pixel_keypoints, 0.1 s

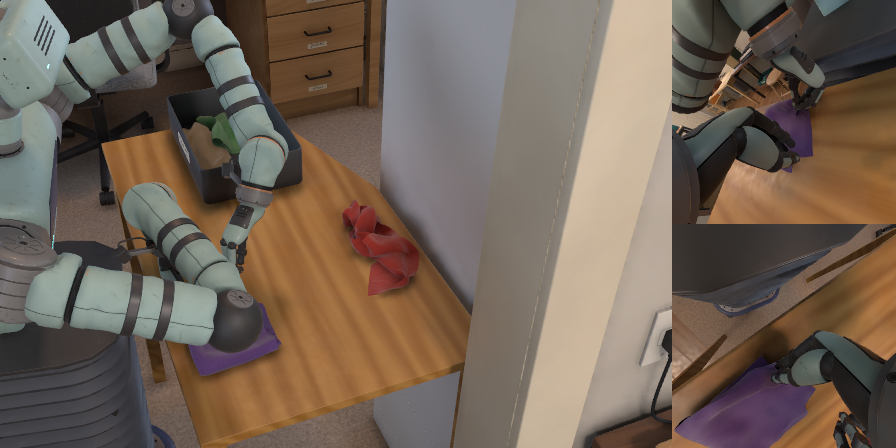R -257 146 1481, 47 88 -3, -22 15 96, 0, tips 12 36 105, 18 44 106, 4 39 104. L -175 70 1513, 0 78 62, 39 -57 72, 6, tips 13 -30 105, 18 -48 105, 4 -48 105. Base. Camera 1877, 0 -78 -63

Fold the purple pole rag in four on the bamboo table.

R322532500t503523490i498483493m500496498 L395494500402567499396577502t500495500i500506500m500504500 B500500500
